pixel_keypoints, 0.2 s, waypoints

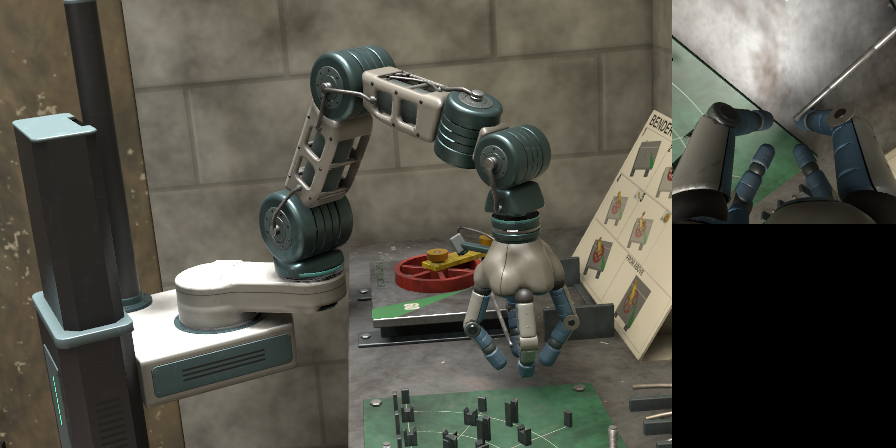R 240 168 1262, 10 96 27, 99 -8 -7, 40, tips 0 -30 157, 30 0 157, 0 29 158, -30 0 157. Base. Camera 572, -9 -96 -27

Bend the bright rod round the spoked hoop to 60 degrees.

R659564502638697503689693500t500500500i500500500m500500500r500500500 B500500500
